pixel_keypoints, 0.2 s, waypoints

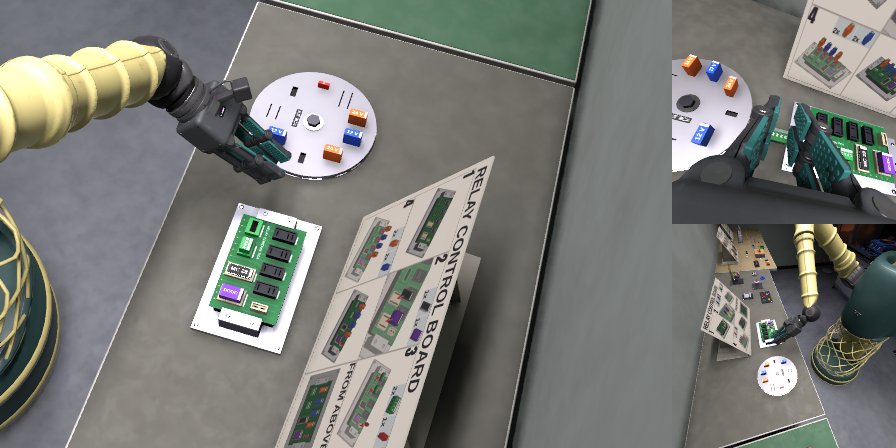R -99 -89 1415, 66 52 53, -26 83 -49, 20. Camera 1296, 8 -49 -87

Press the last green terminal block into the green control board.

R367370490430429488424452492
